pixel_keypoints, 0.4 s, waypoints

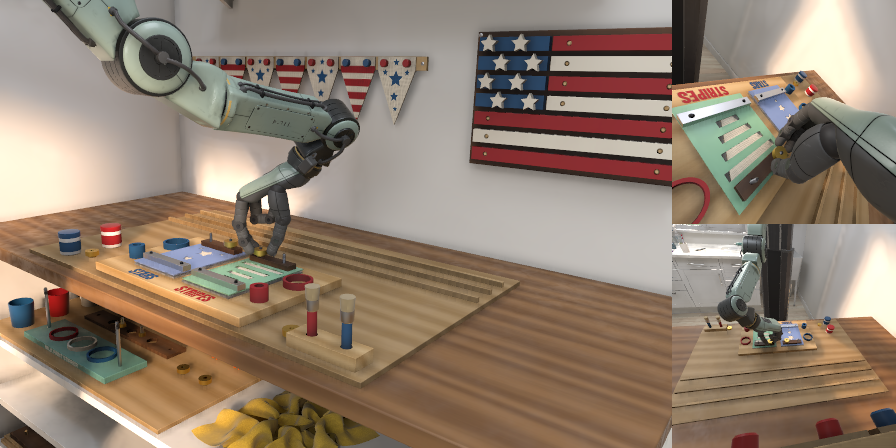R -137 39 1119, -5 96 26, -95 -13 28, 21, tips 20 36 149, 30 76 151, 9 76 150, -13 49 79. Base. Camera 380, 2 -97 -24

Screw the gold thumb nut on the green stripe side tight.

R426435501431530504419529496t501513496i499492497m500495498r500500496 B500500500
